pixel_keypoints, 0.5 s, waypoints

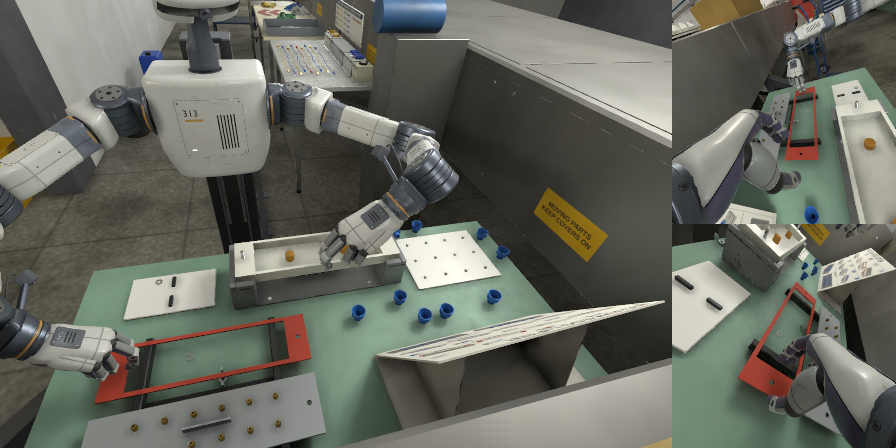R -428 264 625, -5 76 65, 97 -12 21, 54, tips 15 12 125, 24 81 126, 7 81 126, -10 40 66, -21 39 60. L 9 59 645, -33 64 69, 76 -25 60, 54, tips 15 -12 125, 24 -81 126, 6 -81 125, -10 -40 66, -21 -39 60. Base. Camera 690, 5 -76 -65

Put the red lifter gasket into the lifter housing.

R245654500252713500295701500t500500500i500500500m500500500r500500500l501500499 L456518435479585417436595457t500501500i500499500m500500500r500500500l500500500
